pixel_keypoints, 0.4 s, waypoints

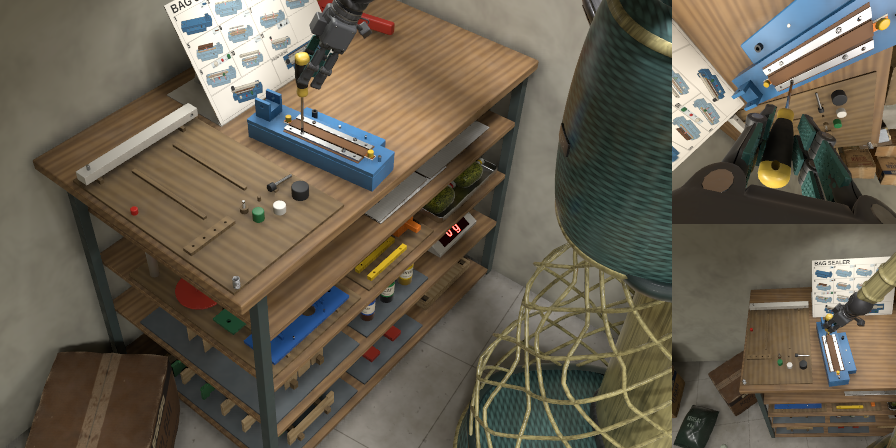R -54 -318 1829, -46 68 57, 17 70 -69, 32. Base. Camera 1276, 0 -71 -70

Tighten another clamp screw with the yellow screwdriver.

R499196498473263491475271503 B500500500
